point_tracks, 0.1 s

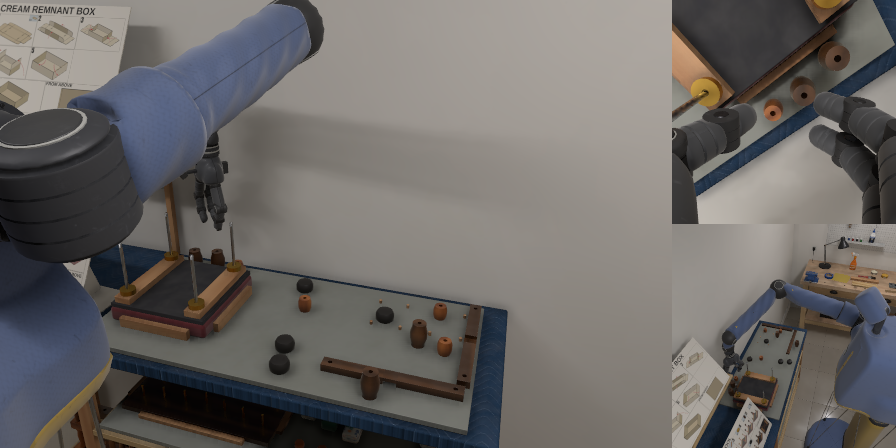R -332 -16 1498, -1 92 40, -52 -35 78, 46, tips 0 -35 176, 15 34 178, -15 33 178. Base. Camera 801, 1 -91 -41
0: (208.8, 175.0, 1.450)
1: (216.7, 221.4, 1.472)
2: (208.3, 213.2, 1.523)
3: (0.000, -0.035, 0.176)
4: (0.015, 0.034, 0.178)
5: (-0.015, 0.033, 0.178)
base: (0.000, 0.000, 0.000)

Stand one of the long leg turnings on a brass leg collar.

0: (211.8, 186.0, 1.491)
1: (219.6, 230.8, 1.515)
2: (211.0, 222.3, 1.566)
3: (0.000, -0.034, 0.176)
